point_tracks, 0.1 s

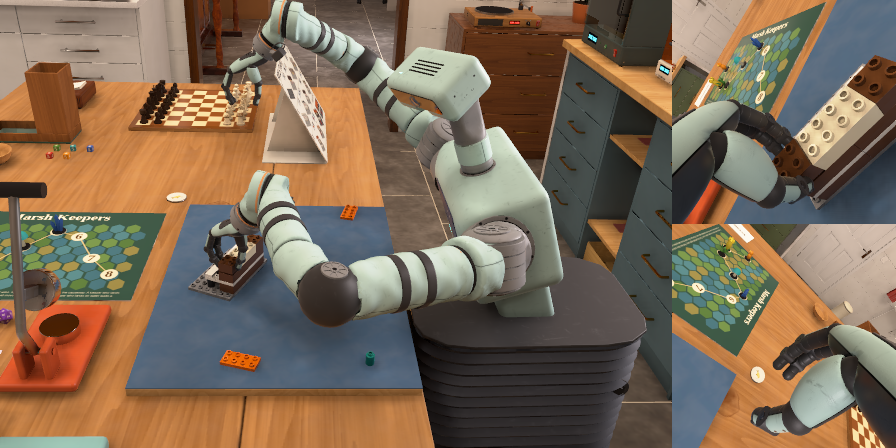R -205 -276 1409, -3 87 50, -99 -9 11, 39, tips 13 13 105, 21 65 105, 5 65 105. L -211 75 1242, -4 88 48, 92 22 -33, 26, tips 14 -19 104, 20 -58 105, 6 -58 105. Base. Camera 775, 3 -87 -50
0: (240.3, 44.5, 1.349)
1: (255.8, 99.8, 1.406)
2: (229.9, 97.9, 1.412)
3: (0.013, 0.013, 0.105)
4: (0.021, 0.065, 0.105)
5: (0.005, 0.065, 0.105)
10: (224.9, 207.0, 1.185)
11: (237.6, 264.3, 1.235)
12: (217.3, 258.6, 1.250)
13: (0.014, -0.019, 0.104)
14: (0.020, -0.058, 0.105)
15: (0.006, -0.058, 0.105)
base: (0.000, 0.000, 0.000)

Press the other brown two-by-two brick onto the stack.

0: (240.1, 44.5, 1.350)
1: (255.7, 99.9, 1.406)
2: (229.8, 98.0, 1.413)
10: (224.8, 210.6, 1.188)
11: (234.4, 266.6, 1.241)
12: (220.7, 262.8, 1.251)
13: (0.016, -0.039, 0.098)
14: (0.019, -0.049, 0.103)
15: (0.005, -0.048, 0.102)
